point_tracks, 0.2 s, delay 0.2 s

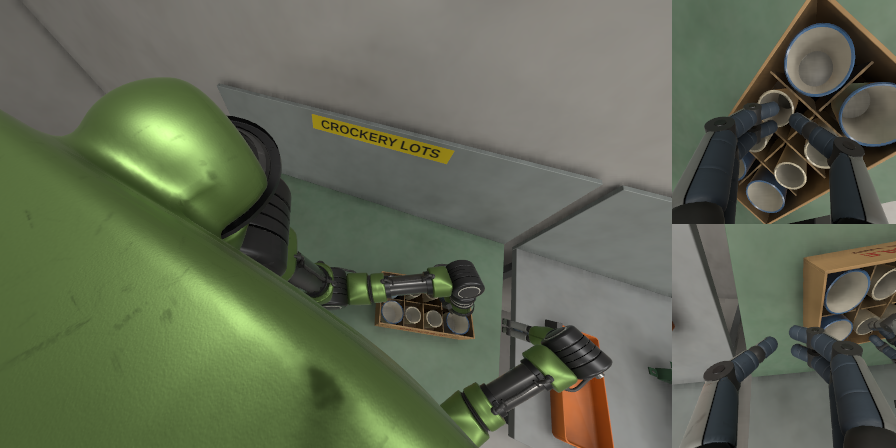R 530 309 670, -7 17 98, -98 -22 -3, 13, tips 0 -16 146, 12 14 147, -12 15 147. L 357 244 766, 3 20 98, 43 88 -19, 11, tips 0 15 145, 12 -14 146, -12 -14 146. Base. Camera 921, 0 -48 -88
0: (553.4, 339.9, 0.552)
1: (517.5, 327.4, 0.671)
2: (507.0, 325.2, 0.670)
3: (0.000, -0.016, 0.146)
4: (0.012, 0.014, 0.147)
5: (-0.012, 0.015, 0.147)
10: (456.9, 299.3, 0.649)
11: (441.8, 298.8, 0.764)
12: (437.0, 290.1, 0.769)
13: (0.000, 0.015, 0.145)
14: (0.012, -0.014, 0.146)
15: (-0.012, -0.014, 0.146)
base: (0.000, 0.000, 0.000)

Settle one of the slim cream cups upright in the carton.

0: (553.4, 339.8, 0.552)
1: (519.4, 327.8, 0.671)
2: (505.1, 324.7, 0.670)
3: (0.000, -0.024, 0.146)
4: (0.012, 0.023, 0.147)
5: (-0.012, 0.023, 0.147)
10: (456.2, 296.4, 0.647)
11: (442.9, 298.5, 0.759)
12: (435.6, 285.8, 0.769)
13: (0.000, 0.025, 0.145)
14: (0.012, -0.024, 0.146)
15: (-0.012, -0.024, 0.146)
